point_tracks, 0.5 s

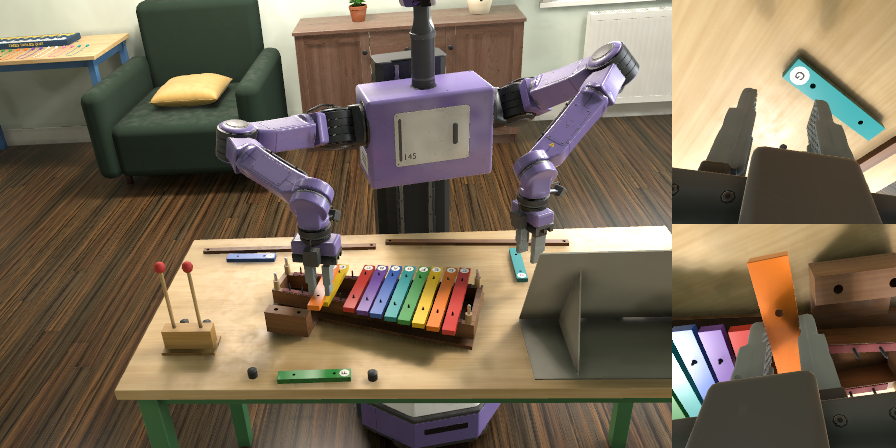R -33 136 1406, 7 88 46, -96 -5 26, 25. L 453 66 1540, 8 87 48, -38 -42 83, 43. Base. Camera 913, -8 -87 -48
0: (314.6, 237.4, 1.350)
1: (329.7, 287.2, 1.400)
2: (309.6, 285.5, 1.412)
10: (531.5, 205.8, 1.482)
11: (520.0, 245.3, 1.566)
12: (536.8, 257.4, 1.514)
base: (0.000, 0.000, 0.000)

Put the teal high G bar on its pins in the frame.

0: (337.1, 229.4, 1.424)
1: (348.4, 276.7, 1.476)
2: (333.7, 274.9, 1.487)
10: (522.6, 204.2, 1.541)
11: (506.8, 246.5, 1.609)
12: (533.3, 249.7, 1.586)
